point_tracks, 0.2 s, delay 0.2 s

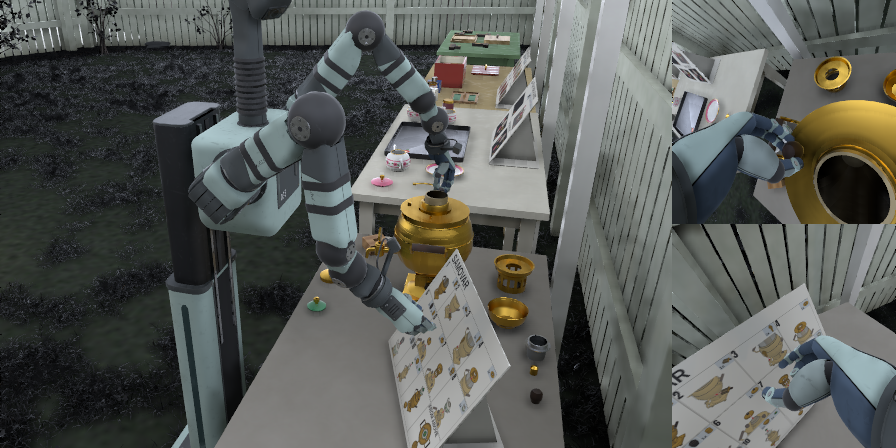R 174 181 1179, 54 26 80, 51 66 -55, 20, tips 12 17 104, 13 62 105, 5 37 62, -8 33 56. L 281 -92 1635, -24 95 19, -63 0 -78, 20, tips 13 -24 104, 20 -56 105, 4 -55 105, -8 -34 49. Base. Camera 1611, 0 -90 -44
0: (395.7, 306.7, 1.082)
1: (417.8, 308.0, 1.190)
2: (429.8, 323.2, 1.168)
3: (0.012, 0.017, 0.104)
4: (0.013, 0.062, 0.105)
5: (0.005, 0.037, 0.062)
6: (-0.008, 0.033, 0.056)
10: (450.4, 145.9, 1.613)
11: (434.7, 188.8, 1.620)
12: (442.0, 189.4, 1.651)
13: (0.013, -0.024, 0.104)
14: (0.020, -0.056, 0.105)
15: (0.004, -0.055, 0.105)
16: (-0.008, -0.034, 0.049)
base: (0.000, 0.000, 0.000)

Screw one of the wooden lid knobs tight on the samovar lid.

0: (395.7, 306.7, 1.082)
1: (417.9, 308.1, 1.190)
2: (429.9, 323.2, 1.168)
10: (457.3, 150.4, 1.585)
11: (433.9, 188.2, 1.634)
12: (442.2, 191.1, 1.637)
13: (0.015, -0.053, 0.092)
14: (0.018, -0.040, 0.100)
15: (0.004, -0.042, 0.099)
16: (-0.008, -0.035, 0.048)
